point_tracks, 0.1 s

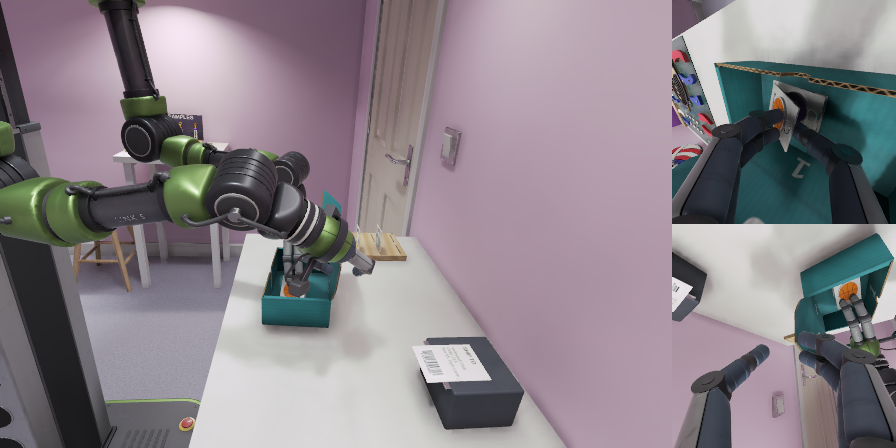R 11 68 598, 25 42 87, -90 -23 37, 32, tips 0 -25 146, 12 24 147, -12 24 147. L -89 120 803, 5 97 -23, 2 23 97, 5, tips 0 12 145, 12 -9 147, -12 -11 146. Base. Camera 1304, 7 -92 -39
0: (320.9, 236.7, 0.494)
1: (356.4, 268.9, 0.589)
2: (327.8, 260.5, 0.608)
3: (0.000, -0.025, 0.146)
4: (0.012, 0.024, 0.147)
5: (-0.012, 0.024, 0.147)
10: (293.4, 224.5, 0.831)
11: (295.3, 277.9, 0.815)
12: (293.9, 277.0, 0.791)
13: (0.000, 0.012, 0.145)
14: (0.012, -0.009, 0.147)
15: (-0.012, -0.011, 0.146)
base: (0.000, 0.000, 0.000)

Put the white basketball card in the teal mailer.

10: (292.4, 227.0, 0.826)
11: (295.3, 280.3, 0.829)
12: (293.0, 280.6, 0.790)
13: (0.000, 0.021, 0.145)
14: (0.012, -0.021, 0.146)
15: (-0.012, -0.017, 0.146)
